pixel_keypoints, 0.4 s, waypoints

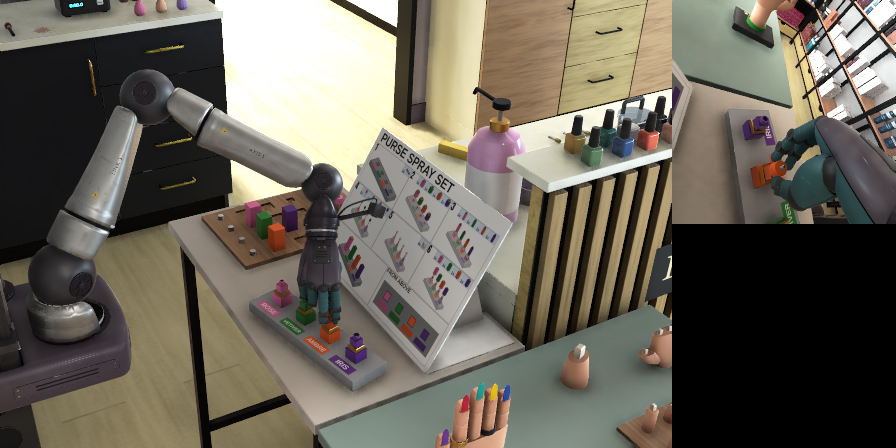R -13 163 1580, -1 86 51, -1 51 -86, 13, tips 12 33 124, 26 61 126, 5 61 124, -10 43 56, -22 42 51. Base. Camera 1033, 1 -86 -51

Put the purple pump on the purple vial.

R490517493489588498491611489t502492501i498508499m501507501r500498505l500498504 B500500500
